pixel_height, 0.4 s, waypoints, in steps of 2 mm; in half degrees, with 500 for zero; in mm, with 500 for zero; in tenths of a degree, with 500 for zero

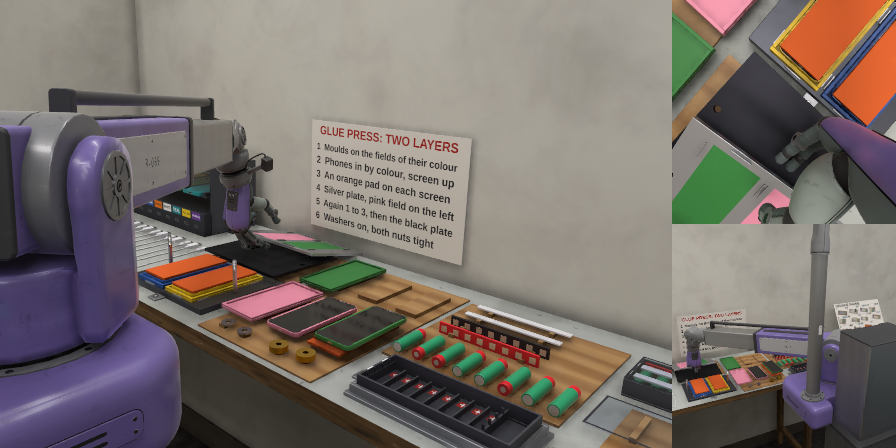R -136 373 1278, 55 58 59, -39 81 -43, 45, tips 16 18 122, 24 78 123, 7 78 123, -9 32 78, -18 32 70. Base. Camera 1237, 1 27 96, 100 -2 0

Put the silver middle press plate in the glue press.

R278230431506500495499t500500500i500500500m500500499r500500499l500500501 B500500500
